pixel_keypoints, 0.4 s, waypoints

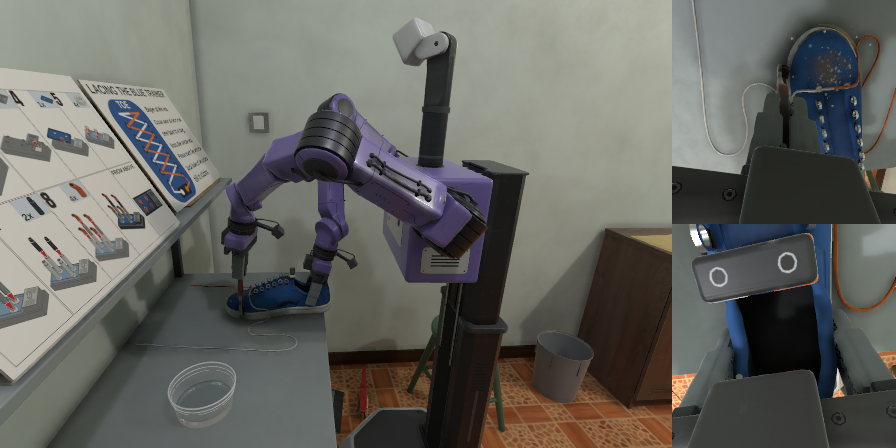R -75 205 1045, -30 92 26, -12 -31 94, 73. L -248 124 916, -17 90 41, 15 -38 91, 9. Base. Camera 567, 2 -95 -31

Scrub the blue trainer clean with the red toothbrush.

R486551502474617506473595497 L418507510417566503417573512 B500500500
